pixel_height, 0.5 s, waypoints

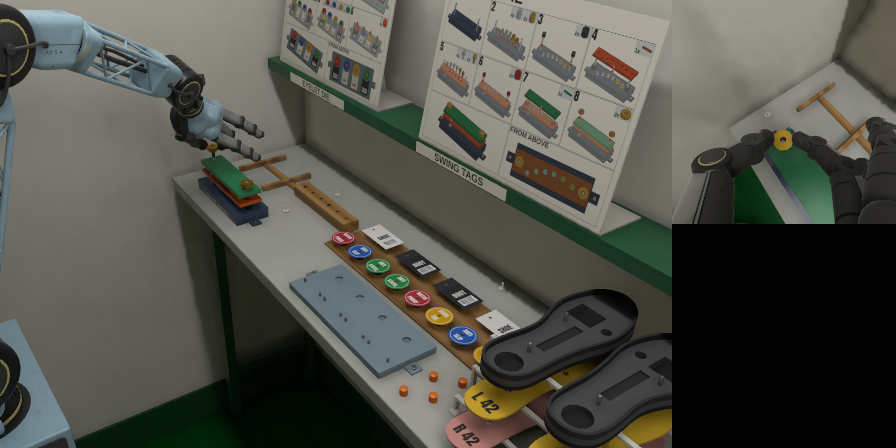R -301 664 1512, 8 77 64, 99 0 -13, 22, tips 0 -25 175, 30 110 168, 0 21 178, -30 110 168. Base. Camera 783, 0 51 86, 100 1 0

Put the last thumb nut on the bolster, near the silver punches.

R211145114500500500485t500503499i500499500m500496499r500499500 B500500500
